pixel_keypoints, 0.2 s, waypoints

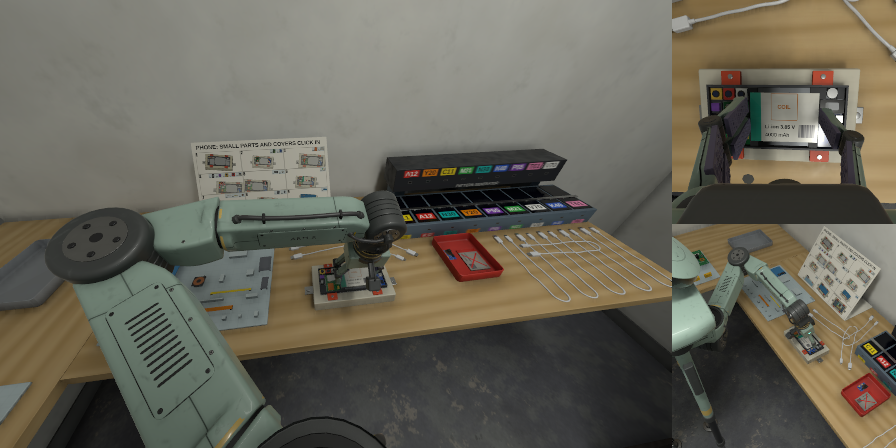R 51 123 597, -10 54 84, 99 -4 14, 80. Base. Camera 519, 0 -79 -62

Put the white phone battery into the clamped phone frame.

R529541503496574502541569505 B500500500
